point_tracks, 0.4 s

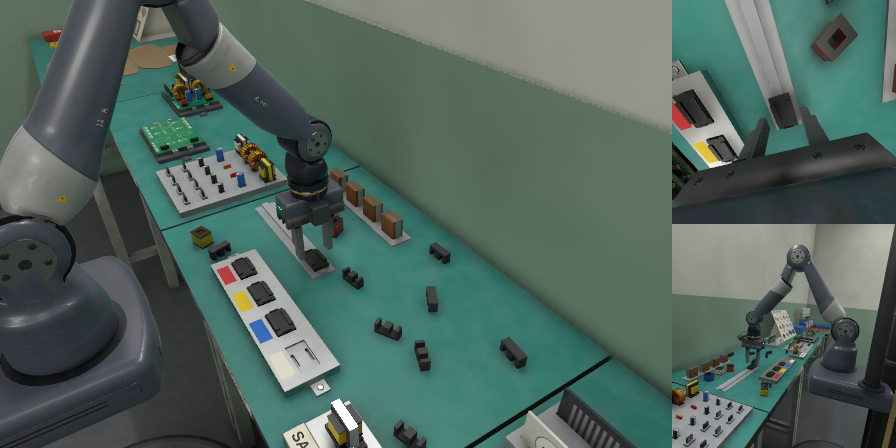R -40 42 938, 5 82 58, 87 -32 38, 46. Base. Camera 618, -5 -82 -58
0: (308.1, 190.5, 0.868)
1: (297.0, 251.9, 0.925)
2: (328.8, 240.0, 0.950)
base: (0.000, 0.000, 0.000)

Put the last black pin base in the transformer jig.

0: (308.8, 192.0, 0.871)
1: (297.8, 253.2, 0.928)
2: (329.3, 241.1, 0.953)
